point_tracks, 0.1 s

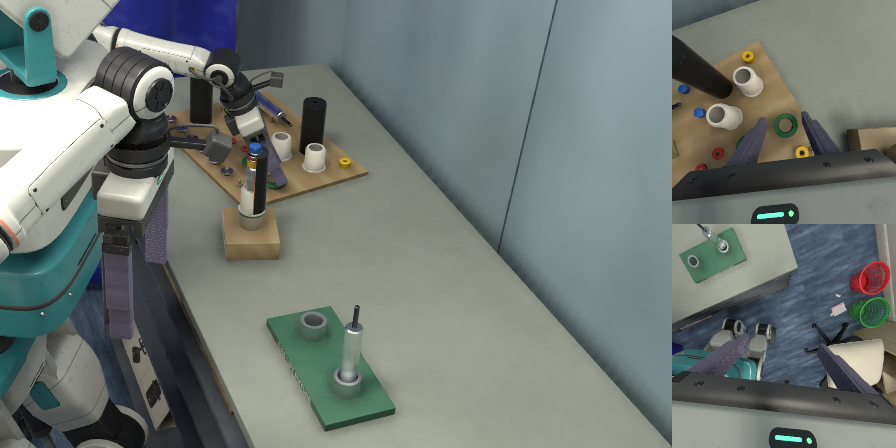R -223 73 1121, -9 82 56, -12 55 -82, 128. L -121 -112 2019, 36 71 61, 22 57 -79, 64. Base. Camera 1864, 10 -82 -56
0: (136.9, 199.2, 1.053)
1: (156.1, 249.7, 1.182)
2: (119.6, 328.9, 1.060)
10: (252.1, 123.4, 1.946)
11: (279.7, 179.4, 1.986)
12: (272.6, 157.8, 2.053)
base: (0.000, 0.000, 0.000)

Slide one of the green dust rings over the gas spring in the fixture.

0: (137.1, 199.3, 1.053)
1: (156.3, 249.7, 1.182)
2: (119.8, 329.0, 1.060)
10: (251.5, 127.0, 1.950)
11: (279.0, 182.9, 1.990)
12: (272.0, 161.2, 2.056)
